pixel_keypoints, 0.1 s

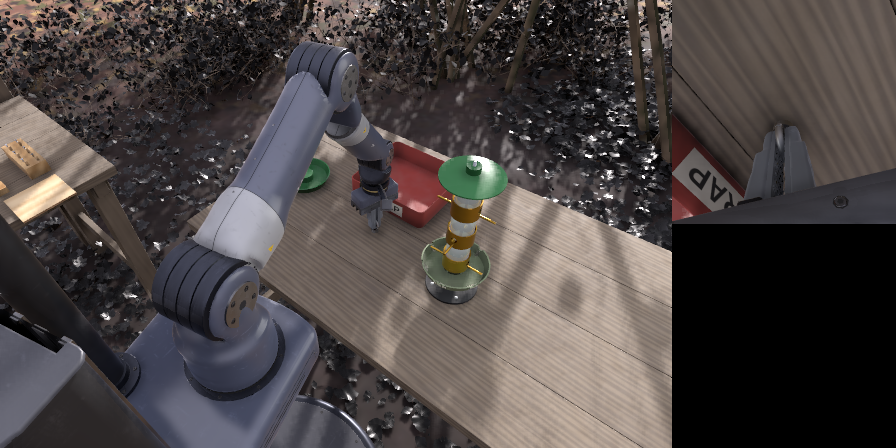R 100 -4 1188, 6 70 71, -85 41 -33, 5. Base. Camera 881, -6 -70 -71

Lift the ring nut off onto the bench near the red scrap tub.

R538446503540496501534500504 B500500500
